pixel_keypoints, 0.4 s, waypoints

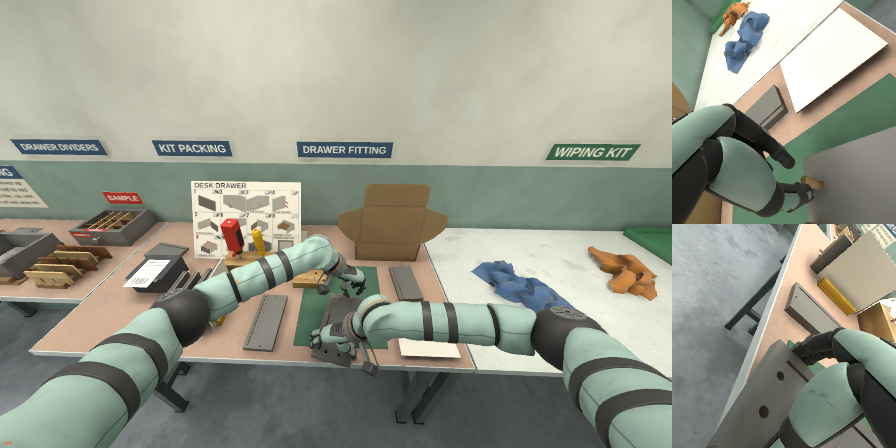R -9 321 568, 0 81 59, -95 -18 24, 81, tips 12 -17 99, 18 93 102, 4 93 104. L 50 203 654, -1 80 60, -98 12 -18, 9, tips 13 -24 105, 13 -55 105, 6 -36 62. Base. Camera 630, 0 -81 -59

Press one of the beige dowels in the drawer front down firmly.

R495649500515696500477678500t499504501i500493503m499495502 L518558497513602498520600496t514492498i500488501m499499508 B500500500
